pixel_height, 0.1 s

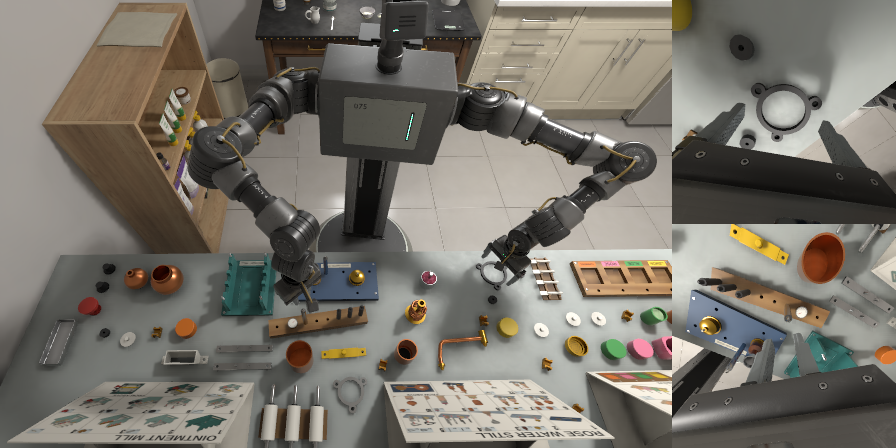R -85 894 351, 1 100 1, -75 1 -66, 28. L 539 1045 508, 0 100 0, -51 0 86, 104. Base. Camera 1090, 1 84 54, 100 -1 0

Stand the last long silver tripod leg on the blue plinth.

R301303182499505501500 L497267044 B500500500
